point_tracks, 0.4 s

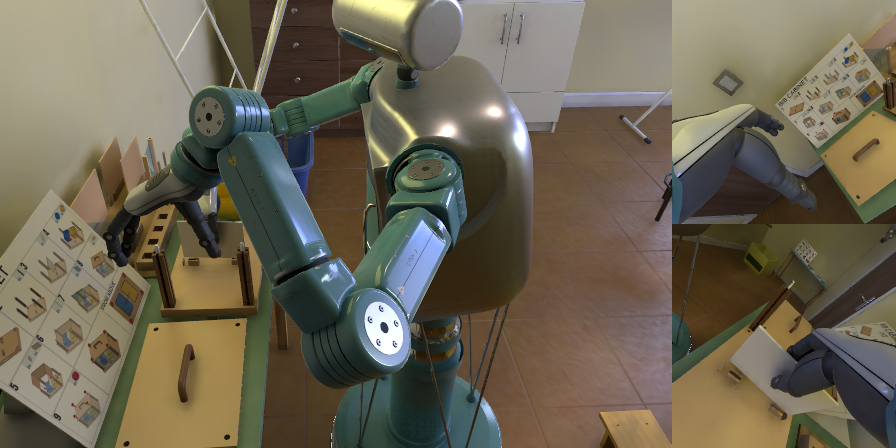R -278 29 1279, 0 84 54, 3 54 -84, 0, tips 16 40 125, 24 54 125, 5 53 126. L -221 36 752, 1 82 57, 100 -2 3, 96, tips 15 12 123, 21 -106 124, 4 -106 125. Base. Camera 1597, -1 -82 -57
0: (204.6, 189.3, 1.214)
1: (212.0, 233.6, 1.287)
2: (210.7, 238.6, 1.270)
3: (0.016, 0.040, 0.125)
4: (0.024, 0.054, 0.125)
5: (0.005, 0.053, 0.126)
10: (150.3, 171.0, 0.683)
11: (211.7, 249.2, 0.753)
12: (123.3, 251.4, 0.750)
13: (0.015, 0.012, 0.123)
14: (0.021, -0.106, 0.124)
15: (0.004, -0.106, 0.125)
base: (0.000, 0.000, 0.000)

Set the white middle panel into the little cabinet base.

0: (204.3, 189.7, 1.220)
1: (211.8, 233.5, 1.294)
2: (211.0, 238.5, 1.277)
3: (0.019, 0.062, 0.116)
4: (0.022, 0.045, 0.121)
5: (0.005, 0.042, 0.120)
